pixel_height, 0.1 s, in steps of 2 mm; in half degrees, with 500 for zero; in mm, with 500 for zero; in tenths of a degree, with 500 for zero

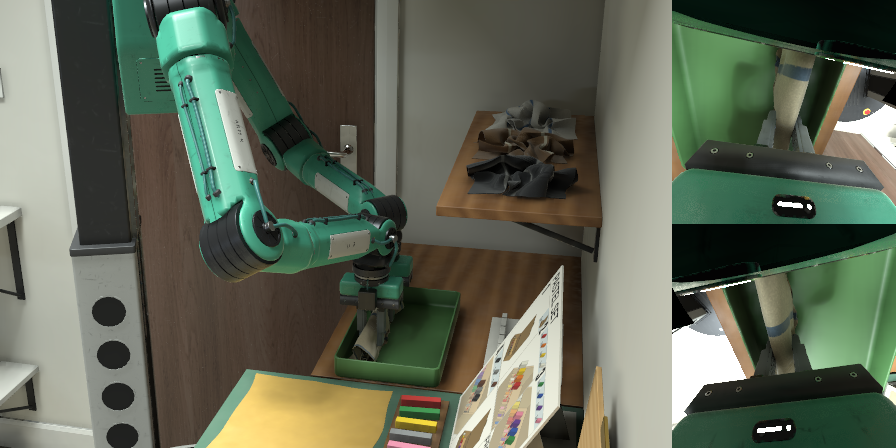R 59 802 1519, 1 100 -1, 97 -1 -25, 22. L 85 803 1622, 0 100 0, -97 0 24, 22. Base. Camera 1629, 0 35 94, 100 1 0

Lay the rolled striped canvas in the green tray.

R370338412500500501493 L381314411500500501493 B500500500
